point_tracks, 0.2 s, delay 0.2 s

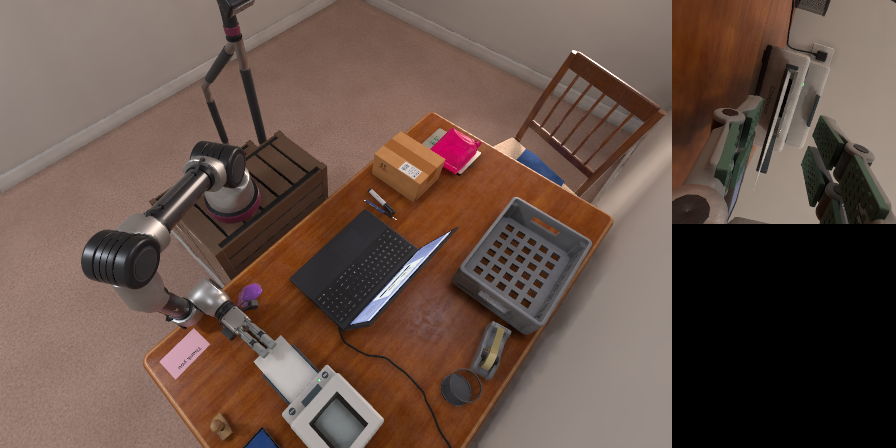R -193 349 1022, 78 57 -26, 5 -47 -88, 46. Camera 1118, 0 -52 -86
0: (235.7, 320.3, 1.053)
1: (267.5, 349.5, 1.052)
2: (264.7, 345.6, 0.993)

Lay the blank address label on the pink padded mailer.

0: (235.7, 320.3, 1.054)
1: (266.7, 348.2, 1.033)
2: (265.6, 346.7, 1.012)
